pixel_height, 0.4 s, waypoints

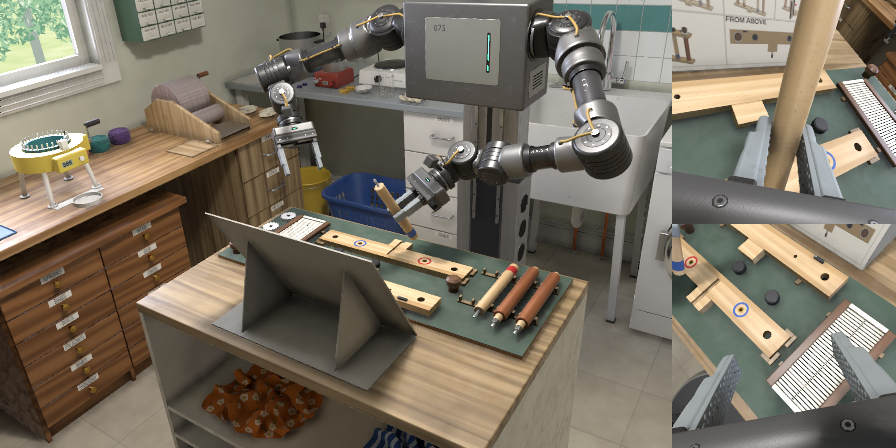R -136 623 1550, 22 74 -63, -94 0 -33, 80. L 92 674 1345, -84 49 -25, -36 -15 92, 23. Base. Camera 826, -4 46 89, 100 8 0

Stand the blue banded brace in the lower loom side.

R302167203 L371204156481513531478
